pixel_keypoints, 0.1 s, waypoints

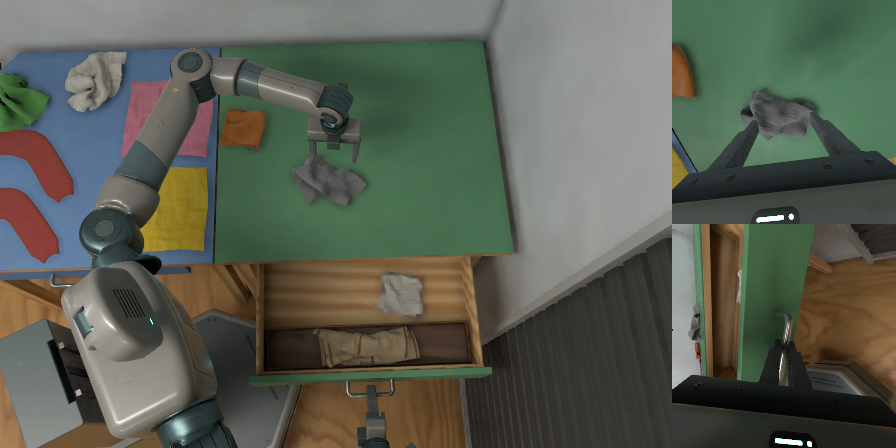R 94 452 1570, -3 -53 84, 2 84 54, 12. L -5 -182 1568, -1 34 94, 100 6 -2, 96. Base. Camera 2357, 1 -34 -94

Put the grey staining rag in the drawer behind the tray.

R538806500534745502534754499 L511378511531410510491407510 B500500500
